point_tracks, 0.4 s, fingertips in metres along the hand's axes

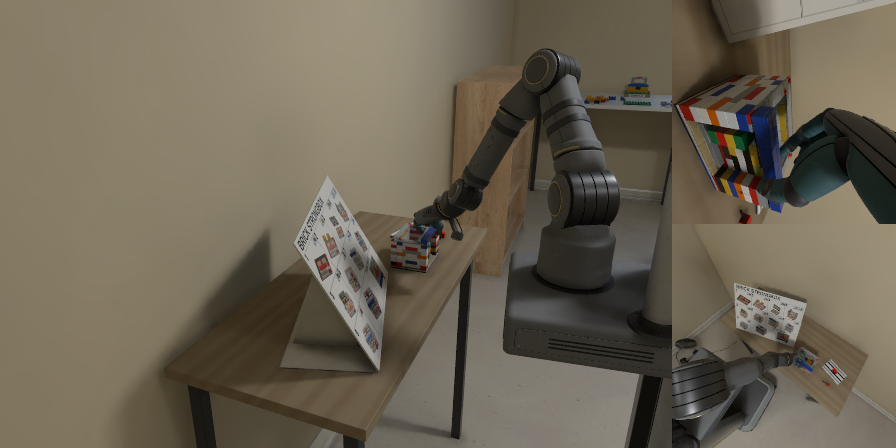R 245 19 1473, 27 47 84, -92 -13 37, 17, tips 13 19 104, 12 60 105, 5 37 60. Base. Camera 654, -3 -93 -37
0: (422.1, 207.6, 1.372)
1: (435.3, 231.1, 1.466)
2: (421.6, 229.2, 1.480)
3 thumb: (0.013, 0.019, 0.104)
4 index: (0.012, 0.060, 0.105)
5 middle: (0.005, 0.037, 0.060)
base: (0.000, 0.000, 0.000)

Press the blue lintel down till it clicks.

0: (424.9, 200.1, 1.364)
1: (437.9, 224.2, 1.459)
2: (424.2, 222.4, 1.472)
5 middle: (0.005, 0.037, 0.062)
